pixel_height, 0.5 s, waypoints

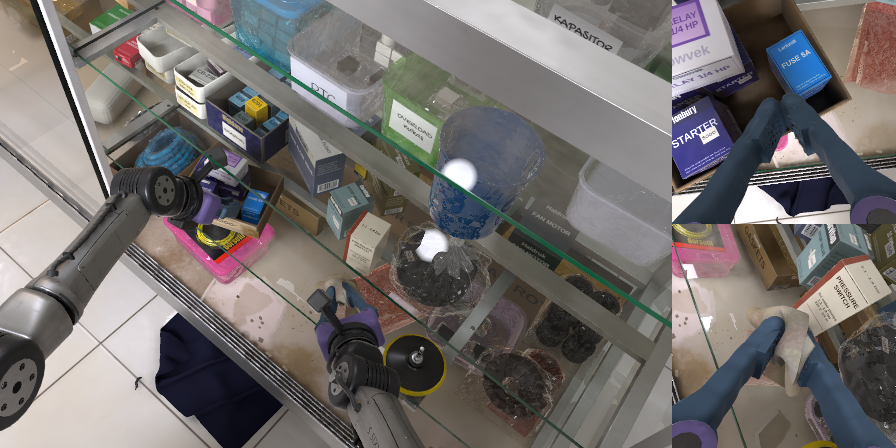R 75 833 442, -10 49 87, 93 -27 26, 2. L -112 852 612, 46 76 45, 81 -16 -57, 0. Camera 906, 7 82 57, 100 -8 0

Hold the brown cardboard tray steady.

R349296073499509500498 L228207053
